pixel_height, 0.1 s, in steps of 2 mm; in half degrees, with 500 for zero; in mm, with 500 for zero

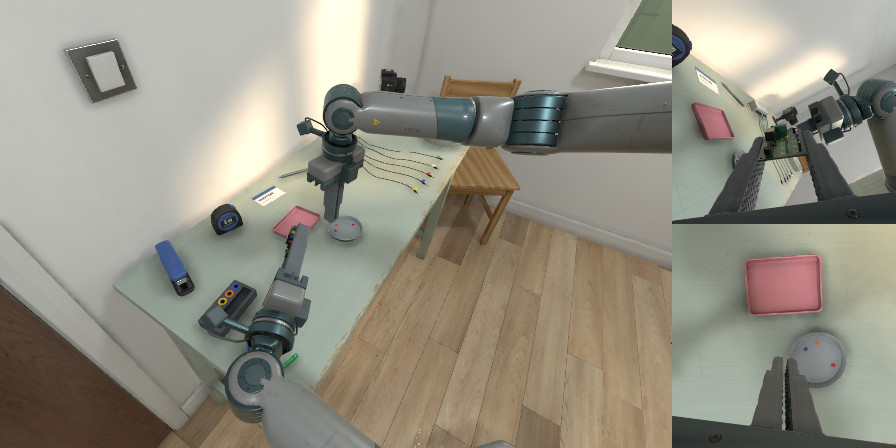R 4 500 556, -6 100 1, 65 3 76, 4. L -57 430 404, 12 0 99, 34 -94 -4, 44. Camera 1390, 2 69 72, 100 -3 0

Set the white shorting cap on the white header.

R311207472503482508496 L298240480500500500490
